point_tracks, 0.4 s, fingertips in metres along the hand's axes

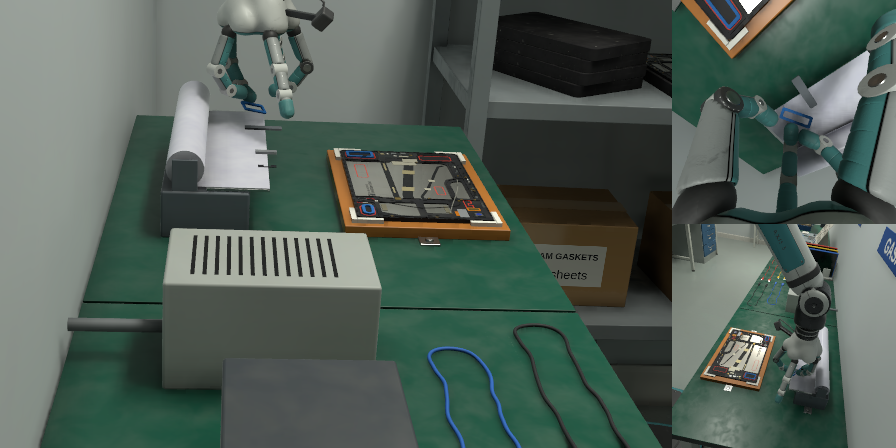R -106 -169 1479, -6 93 37, -99 -3 -10, 23, tips 0 -24 131, 112 -36 130, 16 19 131, 6 7 140, -111 -36 130. Base. Camera 488, 6 -93 -37
0: (257.9, 4.2, 1.435)
1: (270.8, 95.7, 1.481)
2: (238.4, 94.5, 1.477)
3 thumb: (0.000, -0.024, 0.131)
4 index: (0.112, -0.036, 0.130)
5 middle: (0.016, 0.019, 0.131)
6 ring: (0.006, 0.007, 0.140)
7 little: (-0.111, -0.036, 0.130)
base: (0.000, 0.000, 0.000)

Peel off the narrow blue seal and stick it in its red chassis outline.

0: (257.6, 5.3, 1.436)
1: (272.8, 96.7, 1.483)
2: (235.8, 95.3, 1.478)
4 index: (0.111, -0.036, 0.130)
6 ring: (-0.016, 0.012, 0.150)
7 little: (-0.110, -0.037, 0.130)
